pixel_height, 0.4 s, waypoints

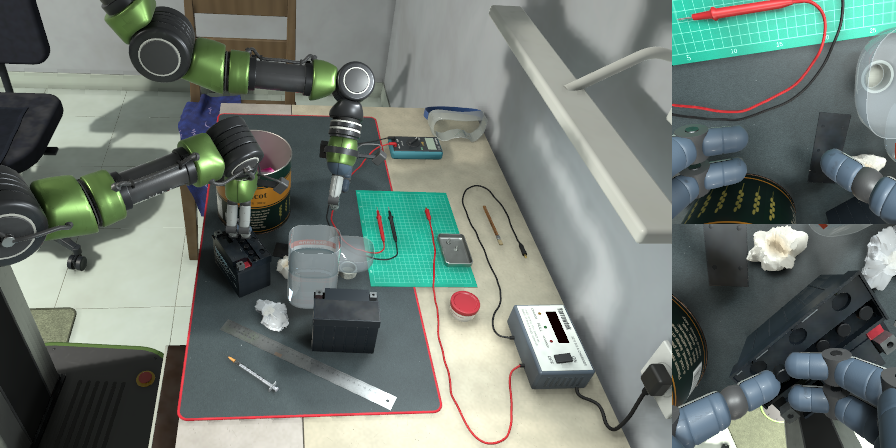R -122 767 809, -1 100 -8, -2 -8 -100, 4, tips 0 -11 129, 12 10 131, -12 9 130. L 58 759 903, -1 100 -2, -15 -2 -99, 46, tips 0 32 129, 12 -30 130, -12 -31 130. Base. Camera 862, 5 67 74, 100 -7 0

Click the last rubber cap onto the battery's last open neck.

R242232086496501502498t500501500i500498499m500500500 L336199103500500500501t500500500i500500500m500500500 B500500500
